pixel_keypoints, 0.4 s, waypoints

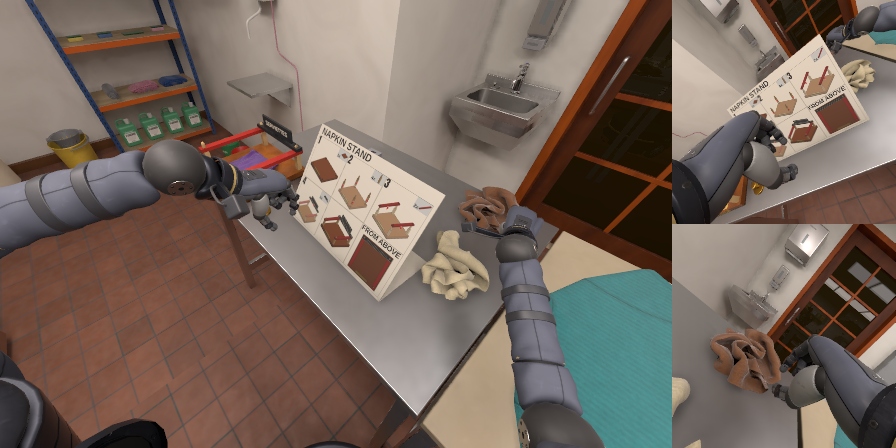R 470 9 749, 33 25 91, 48 -88 7, 10, tips 15 29 124, 15 64 125, 6 44 74, -10 41 66, -21 39 59. L -107 -13 548, 12 61 78, -69 62 -38, 20, tips 15 -22 124, 15 -72 126, 6 -43 74, -10 -40 66, -21 -39 59. Base. Head 14 45. Camera 615, 0 -71 -71

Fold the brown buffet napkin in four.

R673497583660521571666504571t500499500i500501500m500500500r500500500l500500500 L427421499440497502453481497t500500500i500500500m500500500r500500500l500500500 B500500500
